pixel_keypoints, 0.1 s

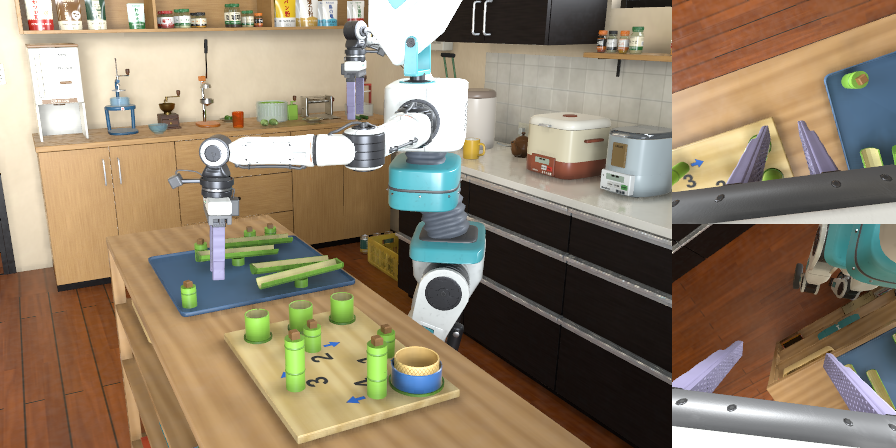R 64 -363 2159, 1 96 29, -23 29 -93, 128. L -256 99 1421, -5 96 27, -27 -27 92, 45. Base. Camera 656, -1 -96 -29

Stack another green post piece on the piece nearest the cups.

R518278500 L371487529371556529373571530 B500500500
